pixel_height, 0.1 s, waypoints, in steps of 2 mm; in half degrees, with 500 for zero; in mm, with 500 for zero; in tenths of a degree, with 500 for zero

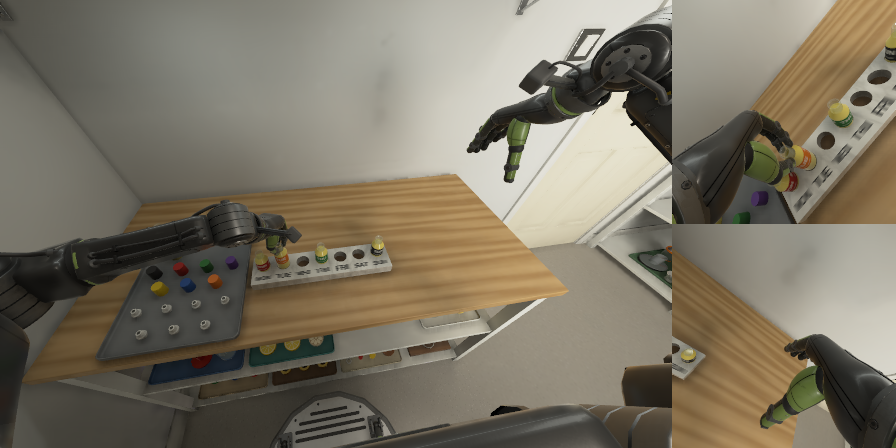R 319 239 419, 0 100 0, -15 0 99, 96, tips 15 -12 123, 21 106 124, 4 106 125, -13 107 122, -28 104 102. L -154 468 377, -3 100 4, -16 3 -99, 13, tips 15 -32 124, 24 -61 125, 6 -60 125, -10 -43 56, -22 -42 51. Base. Camera 1359, 0 71 70, 100 0 0

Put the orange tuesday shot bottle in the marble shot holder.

R489160560500500500500t500500500 L279250436500500500488t502481493i498510497m500510496r500501500l501500500 B500500500
